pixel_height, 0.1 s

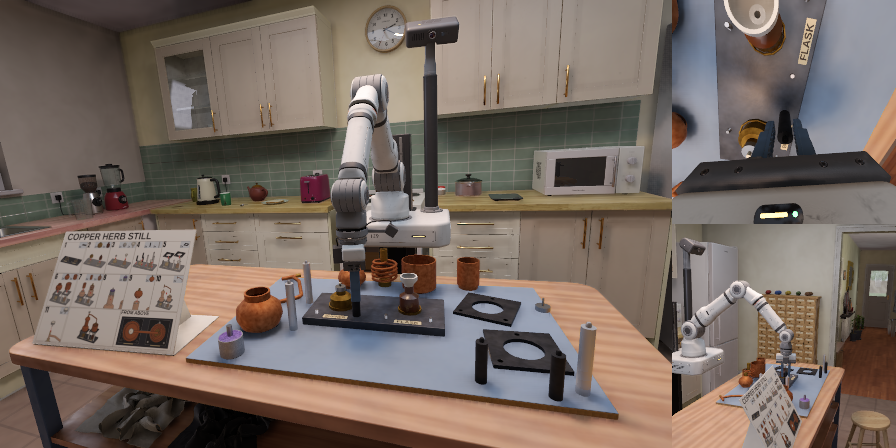R 24 315 730, 0 100 0, -3 0 -100, 25. Base. Camera 402, -1 20 98, 100 7 0

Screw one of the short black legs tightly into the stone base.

R355292087500437500500
